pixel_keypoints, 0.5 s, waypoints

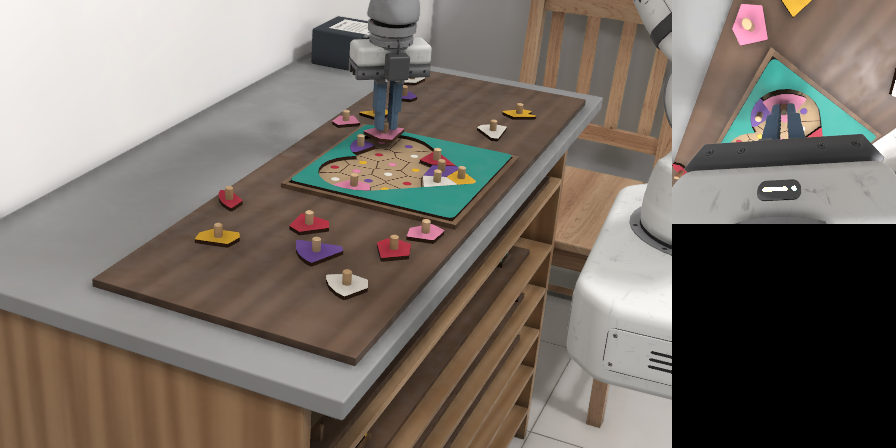R 75 -154 1624, -4 90 44, 97 -8 24, 9. Camera 617, 4 -90 -44

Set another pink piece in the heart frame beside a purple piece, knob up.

R554233501540350501556348501
